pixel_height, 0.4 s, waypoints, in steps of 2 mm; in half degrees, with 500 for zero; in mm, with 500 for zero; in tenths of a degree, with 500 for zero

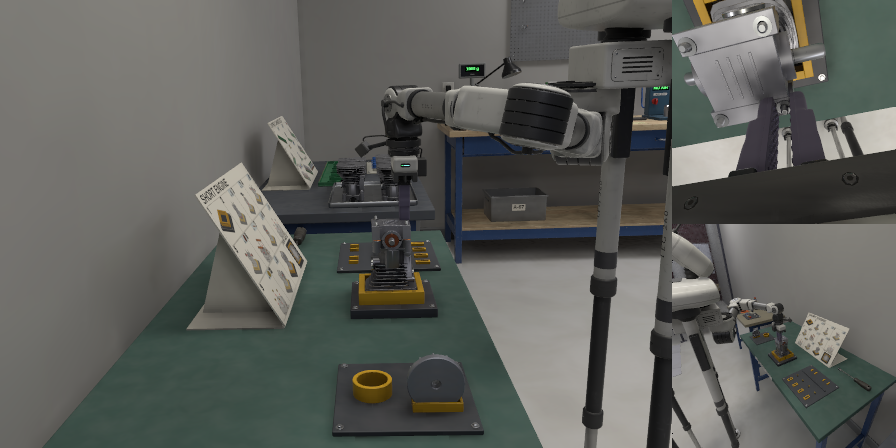R 128 284 1250, -1 100 0, 5 0 100, 11. Base. Camera 1290, -1 23 97, 100 4 0

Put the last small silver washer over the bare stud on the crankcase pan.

R403212503500500500507 B500500500
